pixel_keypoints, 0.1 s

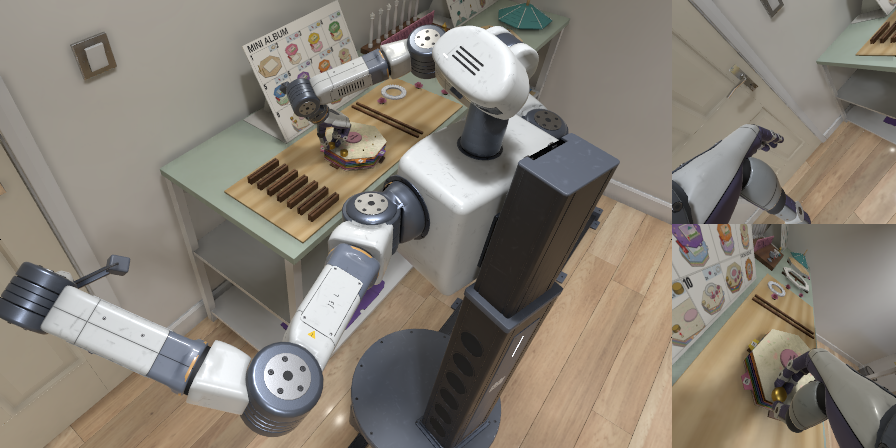R -13 -229 1405, -2 69 72, 77 -45 45, 15, tips 14 30 124, 24 61 125, 6 60 124, -10 43 56, -22 41 51. L -420 158 813, -1 69 72, 58 59 -56, 96, tips 15 12 123, 21 -106 124, 4 -106 125, -13 -107 122, -28 -104 102. Base. Camera 925, 1 -69 -72

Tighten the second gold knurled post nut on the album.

R495324500488382499500374501t500495500i500504500m500504500r500500500l501499501 L216573500 B500500500
